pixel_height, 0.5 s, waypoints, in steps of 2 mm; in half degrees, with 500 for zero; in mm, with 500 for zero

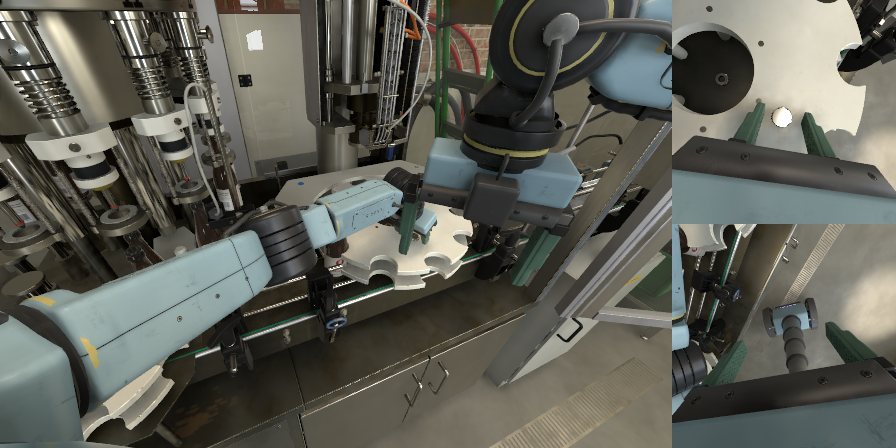R 139 215 219, 0 100 0, 92 0 -39, 110. L 210 461 553, 35 87 35, 69 1 -72, 52. Camera 1496, 0 61 79, 100 0 0

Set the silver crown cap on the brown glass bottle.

R459255641 L414232518500500500471
